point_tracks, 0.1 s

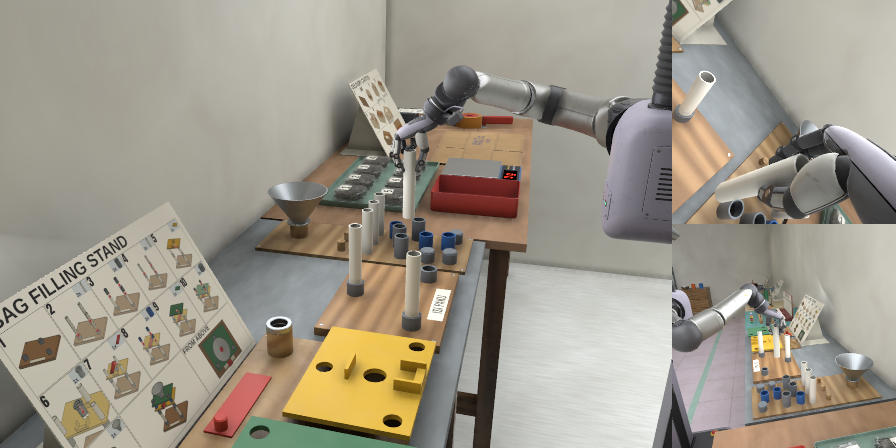R 155 -121 1324, 1 93 38, -97 -7 22, 19, tips 13 22 104, 20 53 106, 5 53 105, -8 36 47. Base. Camera 617, -1 -93 -37
0: (409.9, 109.6, 1.279)
1: (417.4, 166.4, 1.320)
2: (399.1, 165.4, 1.328)
3: (0.013, 0.022, 0.104)
4: (0.020, 0.053, 0.106)
5: (0.005, 0.053, 0.105)
6: (-0.008, 0.036, 0.047)
base: (0.000, 0.000, 0.000)

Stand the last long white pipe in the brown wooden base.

0: (426.0, 128.2, 1.239)
1: (429.6, 185.7, 1.283)
2: (417.6, 185.3, 1.286)
3: (0.014, 0.037, 0.100)
4: (0.018, 0.045, 0.103)
5: (0.005, 0.047, 0.103)
